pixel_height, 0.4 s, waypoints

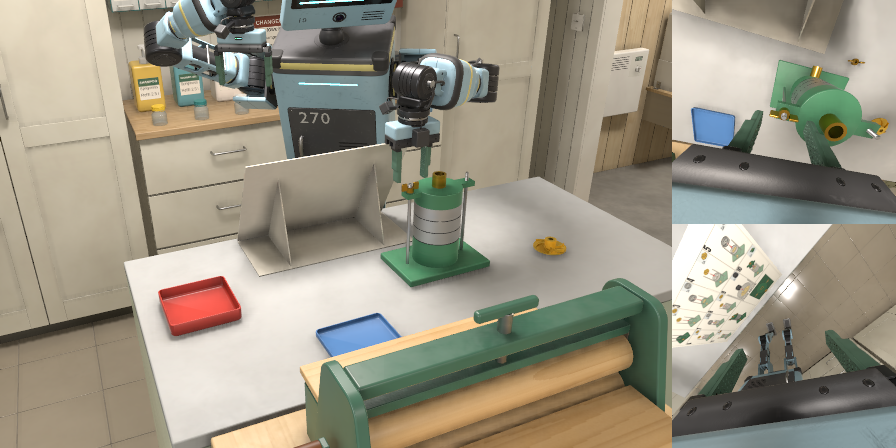R -233 396 1590, 0 100 0, -98 0 18, 110. L 156 545 1322, 0 100 0, 91 1 41, 58. Base. Camera 794, -1 45 89, 100 2 0

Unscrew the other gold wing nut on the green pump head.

R244079398 L410184222500502500500 B500500500
